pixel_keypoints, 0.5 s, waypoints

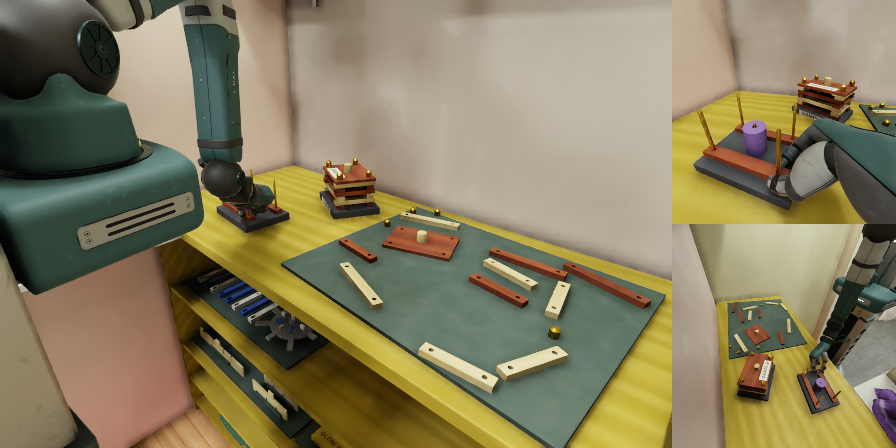R -212 -25 971, -39 51 77, 77 -27 57, 6, tips 16 32 125, 15 61 125, 6 45 63. Base. Camera 424, -1 -91 -42

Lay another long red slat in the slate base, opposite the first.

R425443500407487498419482502t500498500i500502500m500500500 B500500500
